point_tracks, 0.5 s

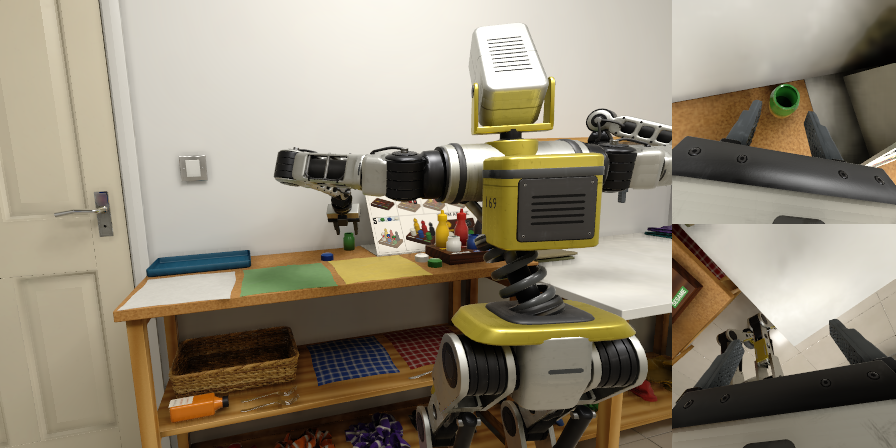R 720 -70 1019, 4 99 15, 98 0 -22, 110. L 41 25 1347, 15 66 74, 98 -1 -18, 56. Base. Camera 301, -4 -99 -15
0: (598.6, 153.6, 1.001)
1: (569.3, 198.2, 1.033)
2: (622.6, 197.2, 1.005)
10: (341.8, 207.2, 1.259)
11: (356.5, 229.8, 1.341)
12: (336.1, 230.0, 1.354)
base: (0.000, 0.000, 0.000)

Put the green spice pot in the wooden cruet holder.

10: (342.5, 209.3, 1.267)
11: (357.0, 231.6, 1.348)
12: (336.7, 231.8, 1.362)
